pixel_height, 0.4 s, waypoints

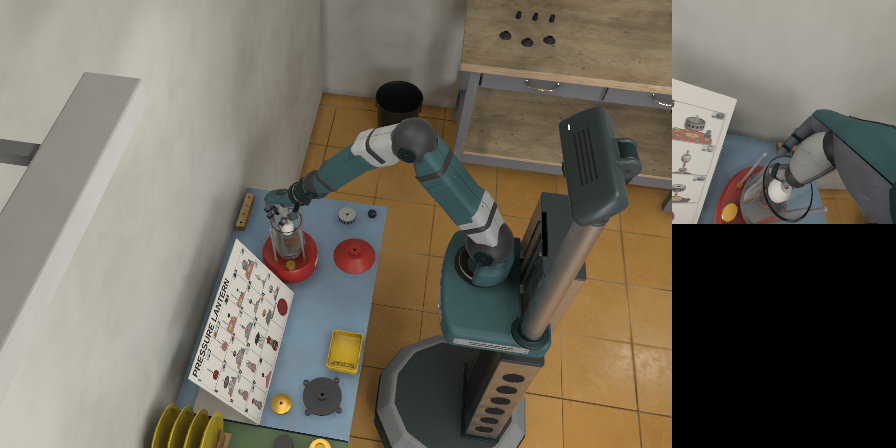R -176 1500 1080, -12 98 -15, -79 0 61, 5, tips 15 32 124, 16 61 126, 6 43 74. Base. Camera 1763, 0 81 58, 100 0 0

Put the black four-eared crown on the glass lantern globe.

R280240272507475495501t500500500i500500500m500500500 B500500500
